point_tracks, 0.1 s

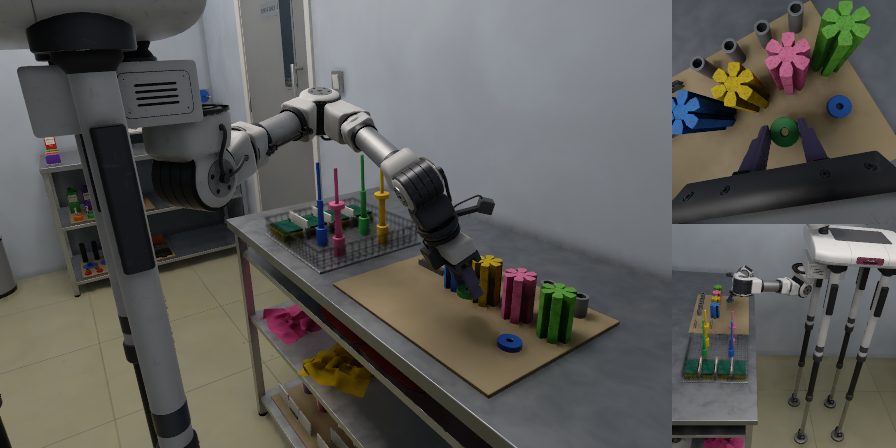R 239 111 825, 48 78 41, 28 31 -91, 38. Base. Camera 471, -5 -94 -33
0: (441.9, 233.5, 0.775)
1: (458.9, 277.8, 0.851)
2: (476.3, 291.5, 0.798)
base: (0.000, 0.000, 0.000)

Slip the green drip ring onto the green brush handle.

0: (424.8, 212.1, 0.814)
1: (443.8, 257.2, 0.885)
2: (456.4, 266.8, 0.843)
